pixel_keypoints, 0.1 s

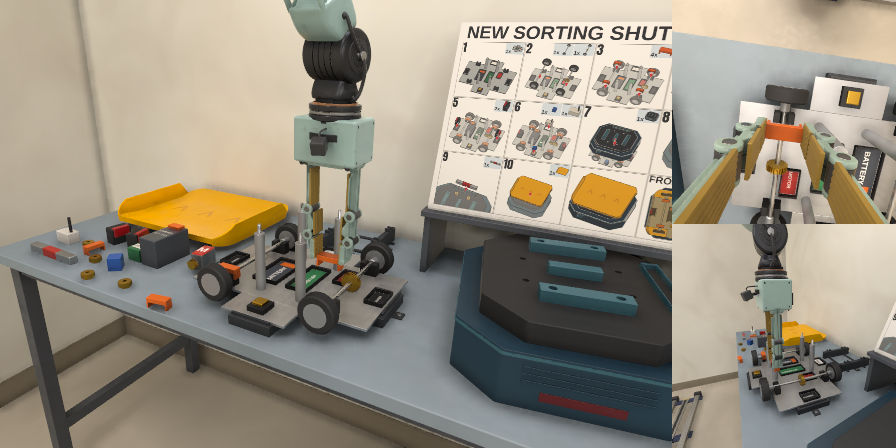R -10 43 867, -4 94 34, -89 -18 42, 47. Base. Camera 510, 3 -94 -34

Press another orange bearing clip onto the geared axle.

R494473517506567520480557514 B500500500
